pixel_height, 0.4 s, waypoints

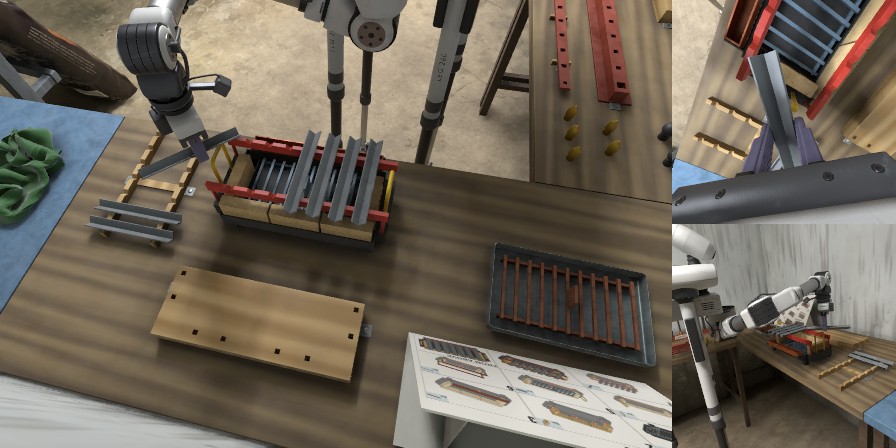R -281 592 488, -1 100 0, 51 0 -86, 27. Base. Camera 770, -2 88 48, 100 3 0

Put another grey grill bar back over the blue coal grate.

R257145176500437499491 B500500500
